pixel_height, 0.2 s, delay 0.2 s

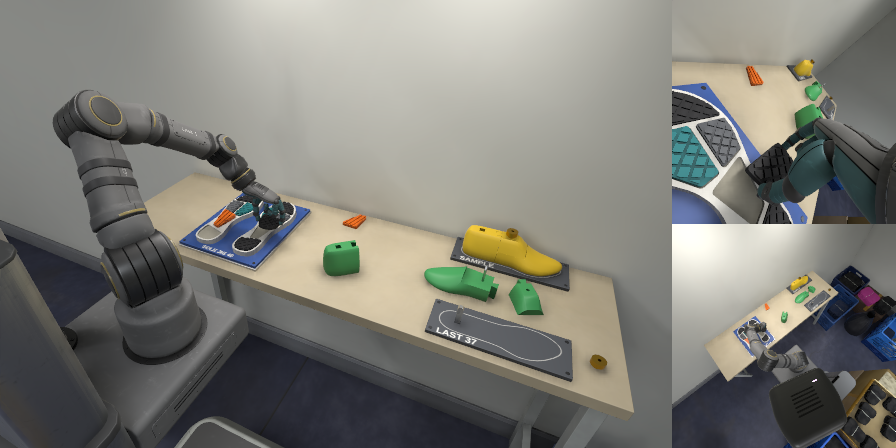R -171 587 871, 0 100 0, 96 0 -27, 35, tips 13 6 104, 13 71 105, 6 38 52. Base. Camera 662, 0 57 82, 100 -1 0

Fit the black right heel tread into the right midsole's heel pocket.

R222219070499513500484t501512499i501489499m500500501 B500500500
